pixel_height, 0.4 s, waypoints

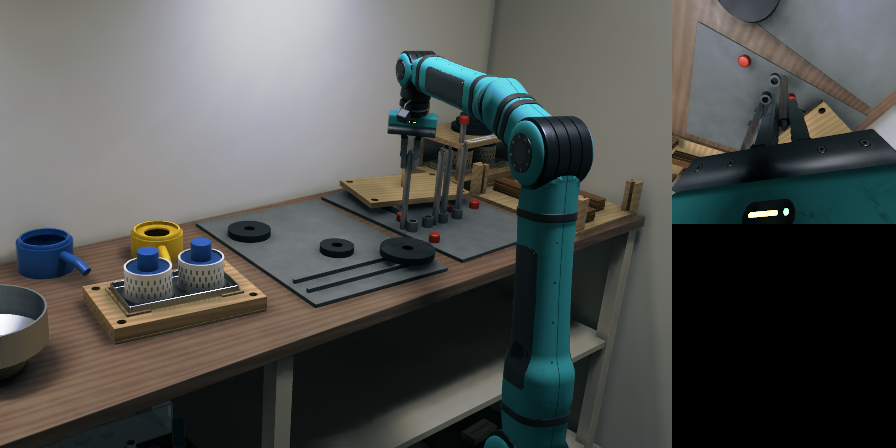R 207 571 1902, 0 100 0, -99 0 14, 15. Base. Camera 749, 2 36 93, 100 -6 0

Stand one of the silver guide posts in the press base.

R396144233499500500485 B500500500
